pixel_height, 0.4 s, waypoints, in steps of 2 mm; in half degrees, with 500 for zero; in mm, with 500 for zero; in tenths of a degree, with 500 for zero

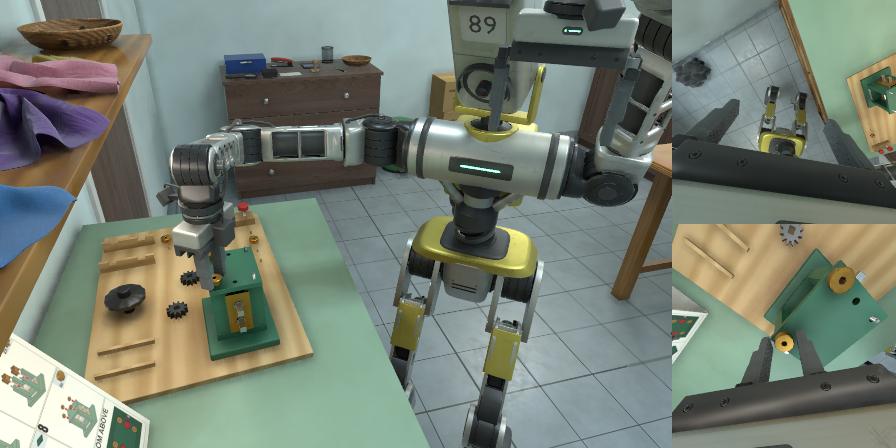R -214 492 650, 0 100 0, 32 0 95, 32. L 246 181 522, 0 100 0, -91 0 40, 110. Base. Camera 1486, 0 51 86, 100 0 0

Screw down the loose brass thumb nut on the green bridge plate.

R212275497501393499500 L548126652 B500500500
